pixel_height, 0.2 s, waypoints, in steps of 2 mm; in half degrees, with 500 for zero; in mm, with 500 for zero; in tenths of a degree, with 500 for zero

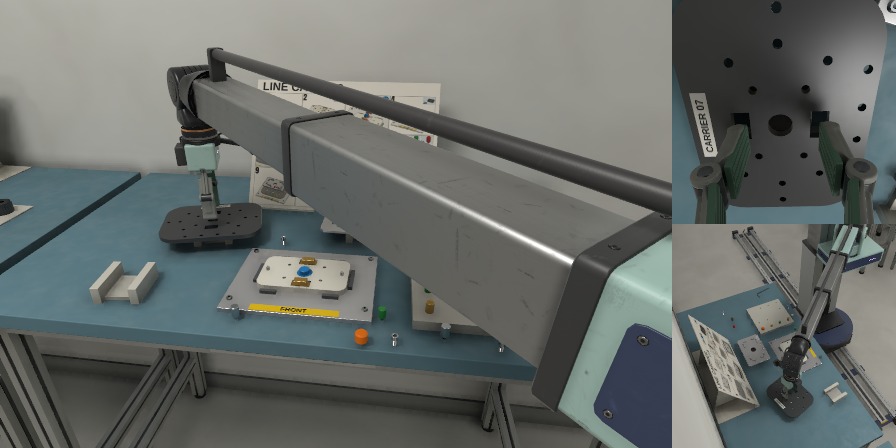R -247 359 770, 0 100 0, 16 0 -99, 51. Base. Camera 1279, 0 46 89, 100 0 0

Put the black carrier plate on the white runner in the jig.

R210205460500502500500 B500500500
